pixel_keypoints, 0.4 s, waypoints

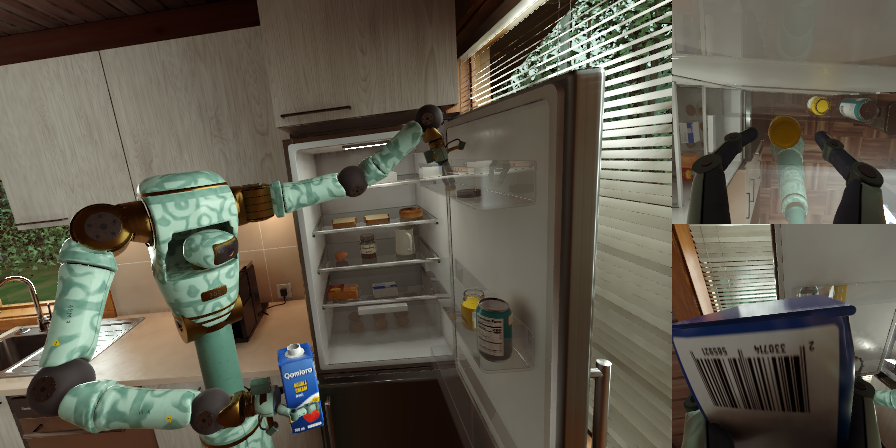R -38 287 530, 99 -14 5, -8 -19 98, 40, tips 0 -28 96, 0 23 96. L 293 -104 809, 36 92 17, -5 20 -98, 43, tips 0 29 97, 0 -25 97. Camera 1661, -12 -97 -20

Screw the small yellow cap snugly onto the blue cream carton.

R406767500477765515477737487t500520496i500471489 L597374501615441508609439495t500494500i500504500
